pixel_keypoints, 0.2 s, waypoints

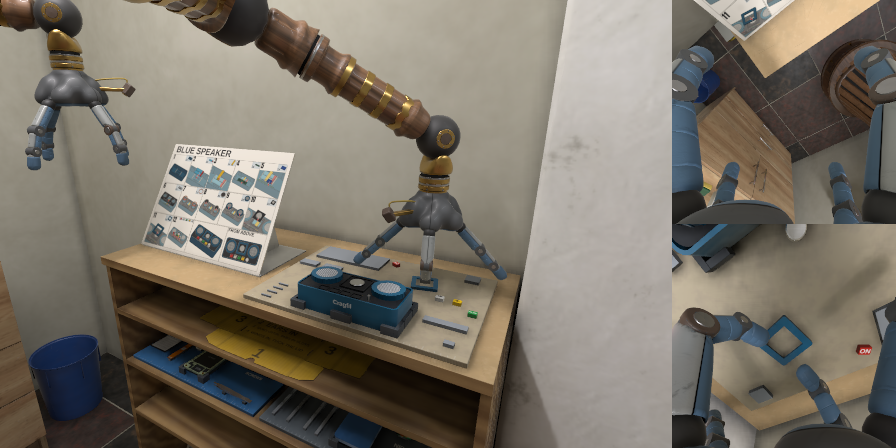R 190 105 813, -1 96 29, 25 -28 93, 53, tips 0 -36 166, 146 0 158, 0 36 166, -146 0 157. L -568 -154 867, -1 96 29, 95 10 -29, 195, tips 0 110 179, 110 0 179, 0 -110 179, -110 0 179. Camera 373, 1 -96 -29

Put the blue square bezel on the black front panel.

R592502504586593501589571508t500501500i500500500m500500500r500500500 L239314500287401500214394500
